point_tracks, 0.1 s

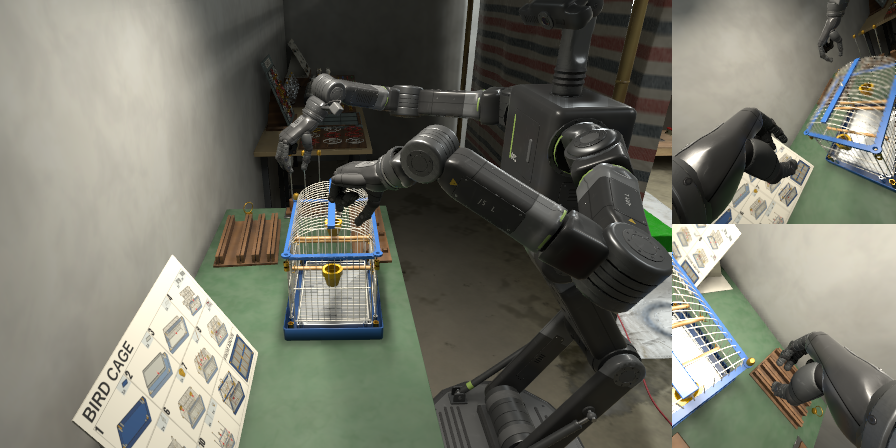R -108 -158 1337, 2 89 46, -93 18 -33, 25, tips 15 27 125, 23 67 125, 6 67 125, -10 41 66, -21 39 59. L 25 -21 893, -24 75 61, 73 56 -39, 17, tips 15 -24 125, 15 -69 125, 7 -43 74, -10 -40 66, -21 -39 59. Base. Camera 752, -2 -90 -44
0: (293.3, 122.6, 1.282)
1: (303.4, 164.4, 1.344)
2: (287.9, 166.8, 1.329)
3: (0.015, 0.027, 0.125)
4: (0.023, 0.067, 0.125)
5: (0.006, 0.067, 0.125)
6: (-0.010, 0.041, 0.066)
7: (-0.021, 0.039, 0.059)
10: (367.2, 156.7, 0.819)
11: (356.2, 216.9, 0.886)
12: (341.0, 205.8, 0.900)
13: (0.015, -0.024, 0.125)
14: (0.015, -0.069, 0.125)
15: (0.007, -0.043, 0.074)
16: (-0.010, -0.040, 0.066)
17: (-0.021, -0.039, 0.059)
base: (0.000, 0.000, 0.000)

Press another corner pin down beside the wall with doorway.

0: (297.5, 117.3, 1.335)
1: (308.3, 157.8, 1.397)
2: (291.2, 160.0, 1.382)
3: (0.015, 0.024, 0.125)
4: (0.023, 0.070, 0.125)
5: (0.006, 0.069, 0.125)
6: (-0.010, 0.041, 0.067)
10: (367.4, 155.8, 0.821)
11: (356.3, 216.0, 0.887)
12: (341.4, 205.0, 0.902)
16: (-0.010, -0.041, 0.066)
17: (-0.021, -0.040, 0.059)
